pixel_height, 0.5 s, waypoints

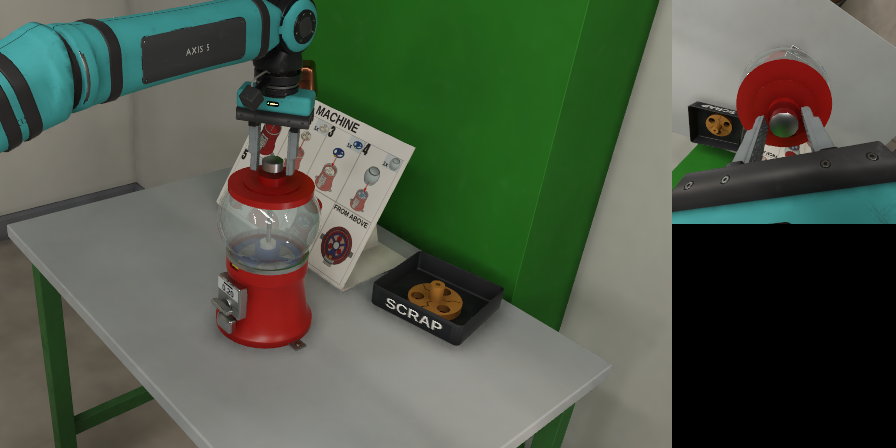R -54 477 1041, 0 100 0, -99 0 15, 46. Camera 776, 5 48 87, 100 -9 0

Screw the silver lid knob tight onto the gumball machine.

R272163299501362500500
